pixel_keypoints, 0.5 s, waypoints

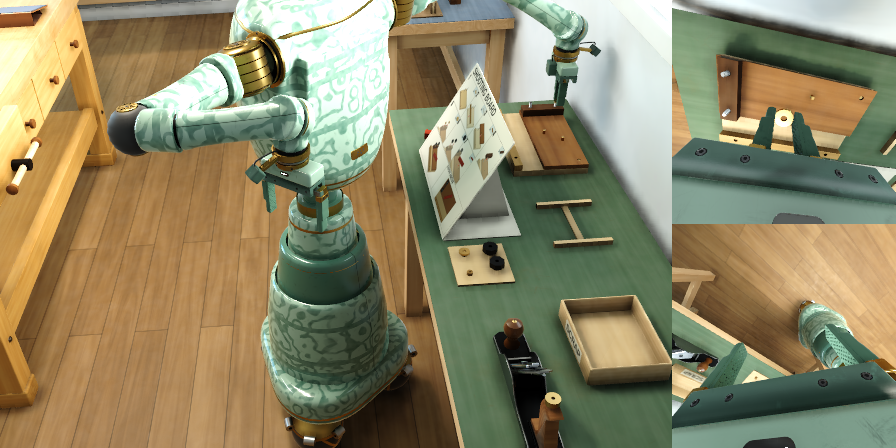R -76 -18 1476, 3 80 60, -83 -32 47, 110. L 623 -350 2155, 4 80 59, 0 59 -80, 24. Base. Camera 1157, -4 -80 -59

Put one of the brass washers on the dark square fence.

R455405500 L723247545719308546717300542 B500500500
